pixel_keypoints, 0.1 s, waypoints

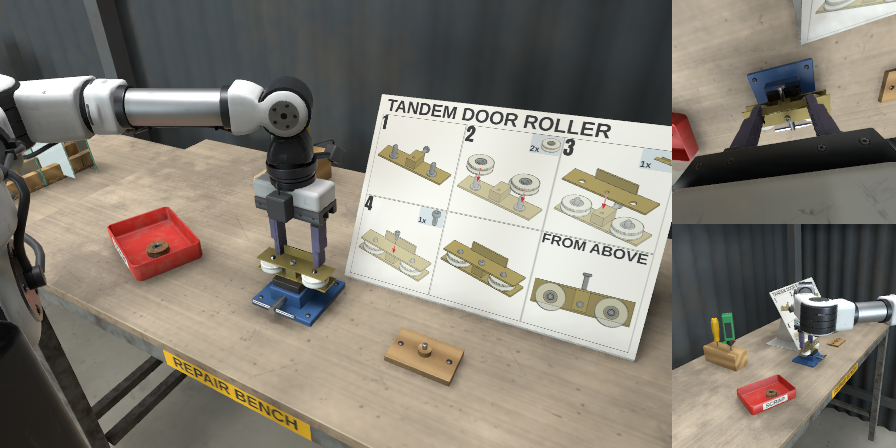R -55 42 714, 4 85 52, 86 24 -45, 59. Base. Camera 1338, -4 -85 -53

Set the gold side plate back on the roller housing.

R456433498438527504490551495 B500500500
